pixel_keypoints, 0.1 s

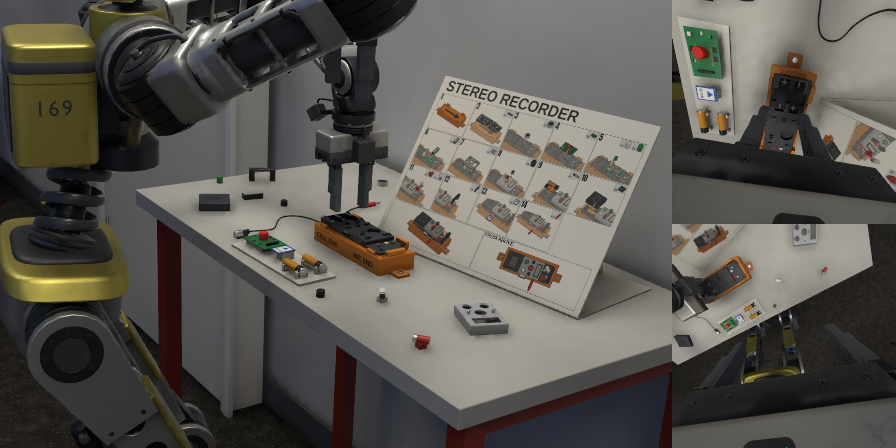R 15 -189 1418, -4 94 33, 33 33 -89, 110. L 22 -37 1731, -4 94 33, 85 -14 51, 42. Base. Camera 615, 4 -94 -33

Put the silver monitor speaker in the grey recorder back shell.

R515155500 L502348525512448524483453526 B500500500
